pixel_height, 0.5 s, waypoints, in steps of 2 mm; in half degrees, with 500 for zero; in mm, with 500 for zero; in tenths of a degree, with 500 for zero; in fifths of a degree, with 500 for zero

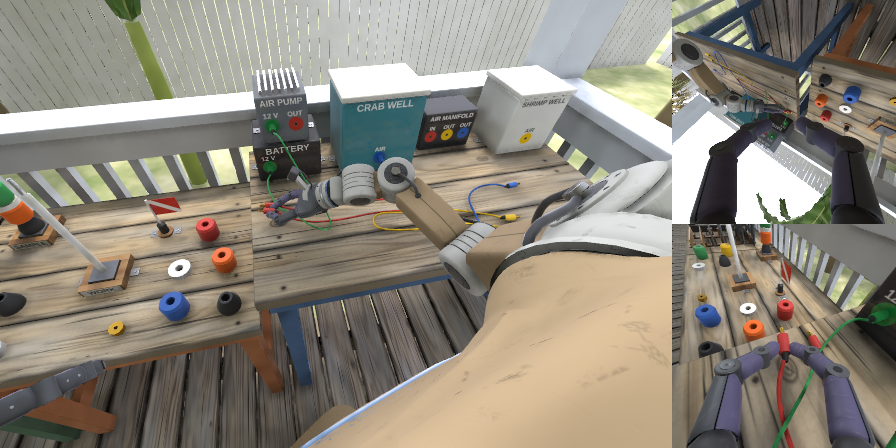R -147 507 498, -82 52 22, 24 -3 97, 8, tips 0 -12 146, 0 13 146. L -258 323 84, 37 63 68, -81 57 -8, 27, tips 0 22 146, 0 -21 146. Base. Head -42 48. Camera 1379, 0 74 67, 100 0 0

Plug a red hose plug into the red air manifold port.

R304218454506526495492t500533479i500454467 L075377528500500500501t500500500i500500500
